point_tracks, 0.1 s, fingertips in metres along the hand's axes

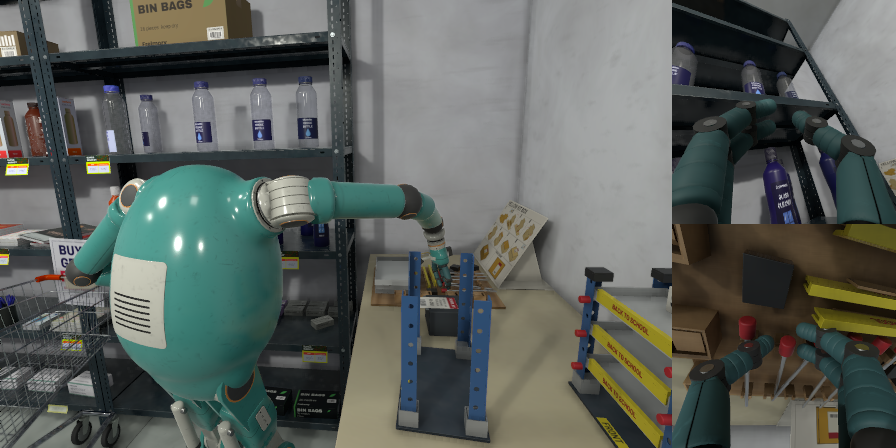R 387 213 1320, 27 92 28, -12 -25 96, 21, tips 0 -18 145, 12 20 147, -12 20 147. L -405 -46 1312, 44 -89 13, 83 34 -44, 15, tips 0 17 145, 12 -15 146, -12 -15 146. Base. Camera 539, -3 -98 -21
0: (437.7, 252.7, 1.287)
1: (446.6, 285.7, 1.301)
2: (441.9, 280.9, 1.340)
3 thumb: (0.000, -0.018, 0.145)
4 index: (0.012, 0.020, 0.147)
5 middle: (-0.012, 0.020, 0.147)
10: (203.5, 240.5, 1.297)
11: (223.5, 211.5, 1.305)
12: (216.5, 208.3, 1.320)
13 thumb: (0.000, 0.017, 0.145)
14 index: (0.012, -0.015, 0.146)
15 middle: (-0.012, -0.015, 0.146)
base: (0.000, 0.000, 0.000)

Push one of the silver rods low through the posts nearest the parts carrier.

0: (436.9, 248.9, 1.282)
1: (447.6, 283.7, 1.281)
2: (439.3, 275.8, 1.348)
3 thumb: (0.000, -0.039, 0.148)
4 index: (0.012, 0.029, 0.149)
5 middle: (-0.012, 0.027, 0.148)
10: (203.4, 240.4, 1.296)
11: (223.4, 211.5, 1.304)
12: (216.4, 208.2, 1.319)
14 index: (0.012, -0.016, 0.146)
15 middle: (-0.012, -0.016, 0.146)
